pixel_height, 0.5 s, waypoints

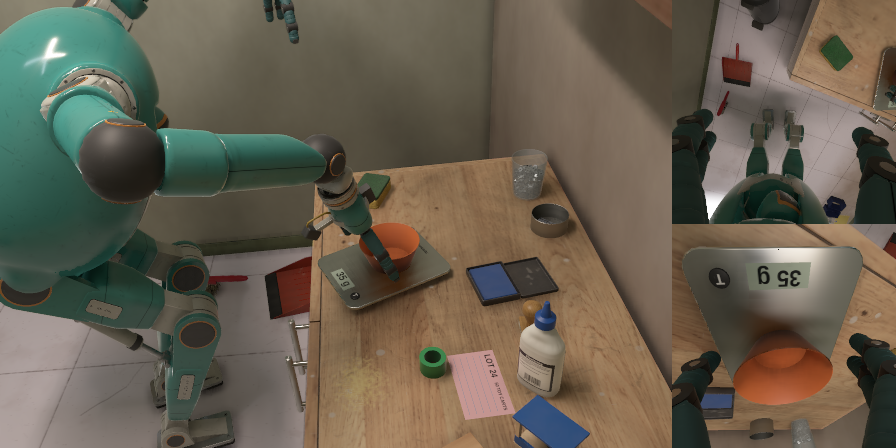R -17 677 842, 25 94 25, -46 -11 88, 122, tips 0 -70 145, 12 69 147, -12 69 146. L -147 395 1205, 0 100 0, 32 0 -95, 126, tips 0 75 145, 12 -74 147, -12 -74 147. Camera 738, -7 59 80, 99 11 0

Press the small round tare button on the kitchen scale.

R339251067500500538501t500500500i500499500m500500500
